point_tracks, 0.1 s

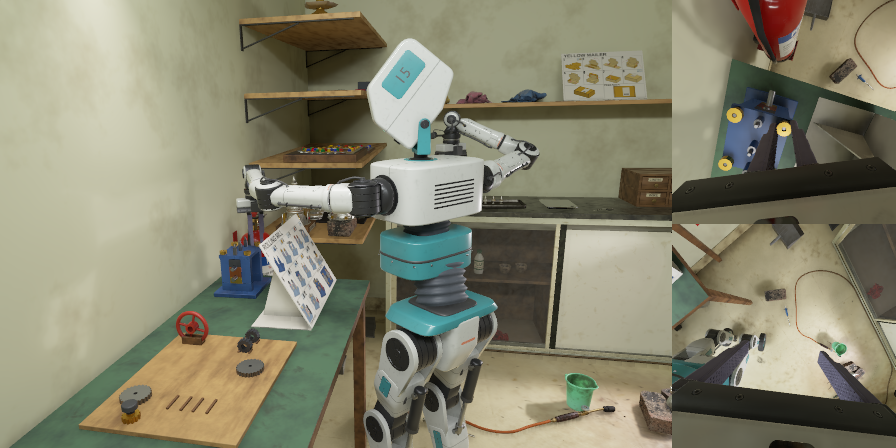R 451 -152 1887, 2 97 24, 81 -16 56, 128. L -297 66 1783, 2 97 24, 97 -8 23, 24. Base. Camera 659, -2 -97 -24
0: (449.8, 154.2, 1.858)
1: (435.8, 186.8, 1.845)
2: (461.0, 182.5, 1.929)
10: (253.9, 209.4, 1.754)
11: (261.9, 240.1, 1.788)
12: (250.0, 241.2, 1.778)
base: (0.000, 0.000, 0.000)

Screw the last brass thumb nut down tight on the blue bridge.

0: (449.7, 154.2, 1.858)
1: (435.7, 186.8, 1.846)
2: (461.0, 182.5, 1.929)
10: (253.7, 209.8, 1.755)
11: (258.5, 241.1, 1.782)
12: (253.5, 241.0, 1.786)
